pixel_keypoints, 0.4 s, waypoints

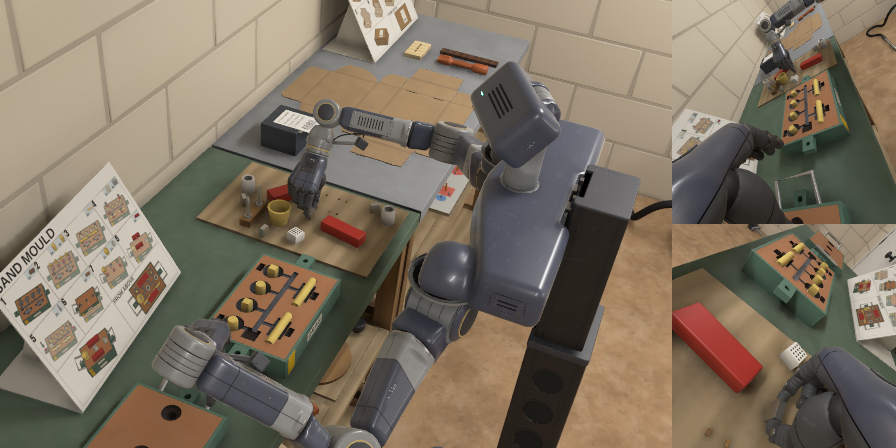R -62 -35 2014, -6 79 62, -38 55 -74, 9, tips 15 29 124, 15 63 125, 7 44 73, -10 40 64, -21 39 58. L -198 240 1374, -5 67 74, -8 74 -67, 96, tips 15 12 123, 21 -106 124, 4 -106 125, -13 -107 122, -28 -104 102. Base. Camera 2109, 7 -79 -61

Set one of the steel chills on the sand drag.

R474410487473468485470475489t501514496i502487496m500500496r500500495l501500496 L377651500 B500500500
